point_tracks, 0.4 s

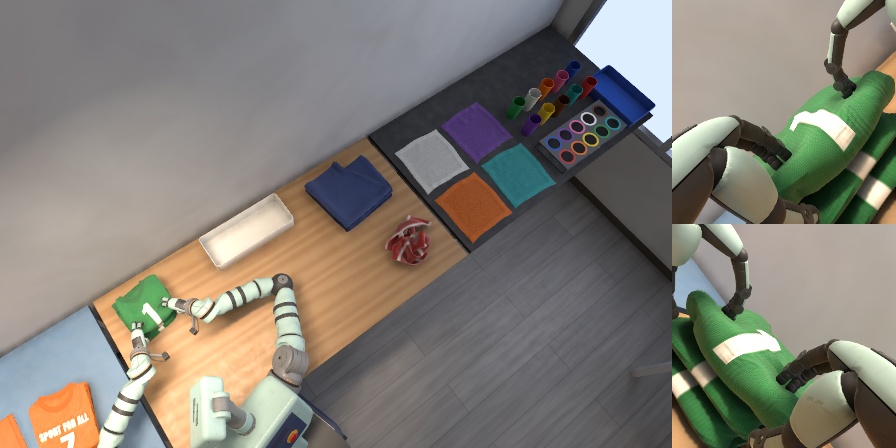R -619 318 1790, -47 29 83, -81 -51 -27, 47, tips 13 10 104, 18 69 105, 4 69 105. L -706 397 1750, -15 -2 99, 44 89 9, 46, tips 13 -10 105, 18 -69 105, 4 -69 105. Base. Camera 2662, 5 -39 -92
0: (176.9, 302.3, 1.690)
1: (179.0, 311.3, 1.799)
2: (162.9, 303.1, 1.781)
3: (0.013, 0.010, 0.104)
4: (0.018, 0.069, 0.105)
5: (0.004, 0.069, 0.105)
10: (134.9, 339.2, 1.631)
11: (147.7, 338.4, 1.753)
12: (139.2, 322.8, 1.747)
13: (0.013, -0.010, 0.105)
14: (0.018, -0.069, 0.105)
15: (0.004, -0.069, 0.105)
base: (0.000, 0.000, 0.000)

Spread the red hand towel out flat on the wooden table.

0: (177.4, 302.9, 1.689)
1: (179.5, 311.9, 1.799)
2: (163.3, 303.7, 1.780)
10: (135.3, 340.0, 1.630)
11: (148.1, 339.1, 1.751)
12: (139.6, 323.5, 1.745)
13: (0.013, -0.009, 0.105)
15: (0.004, -0.068, 0.105)
